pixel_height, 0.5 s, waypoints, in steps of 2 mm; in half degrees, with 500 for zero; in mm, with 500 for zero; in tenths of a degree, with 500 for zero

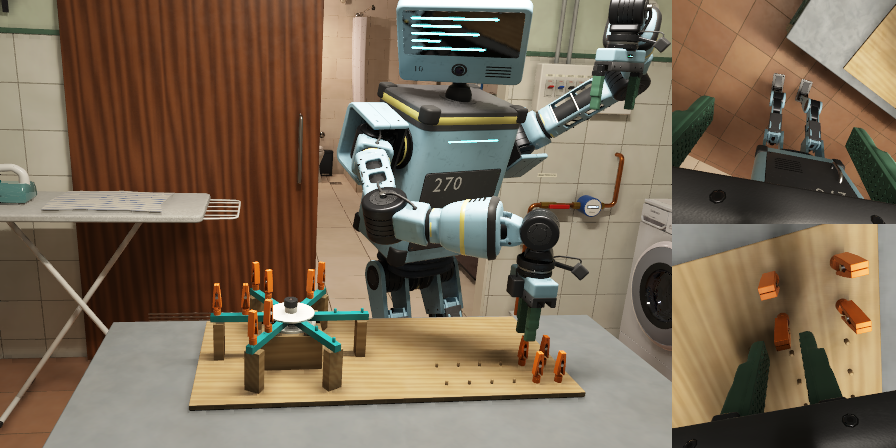R 395 498 1041, 0 100 0, 11 0 -99, 27. L 639 72 1355, 0 100 0, -88 0 -48, 110. Base. Camera 1445, 1 27 96, 100 -4 0

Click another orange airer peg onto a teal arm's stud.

R524340462500501500500 L612103687 B500500500
